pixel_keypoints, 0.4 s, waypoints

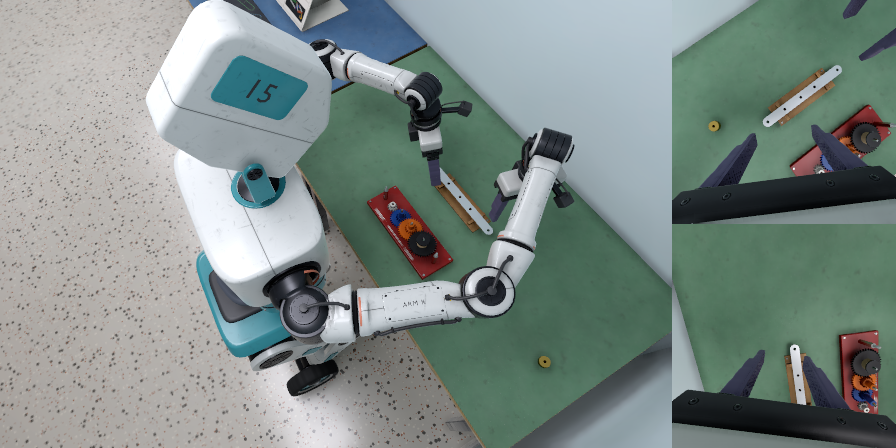R 417 -30 1029, 7 43 90, -97 25 -4, 70. L 252 -156 1117, 27 47 84, 3 87 -50, 100. Base. Camera 1056, -7 -43 -90

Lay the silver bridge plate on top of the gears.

R645403558648431556619455547 L604308554611375559588332550 B500500500
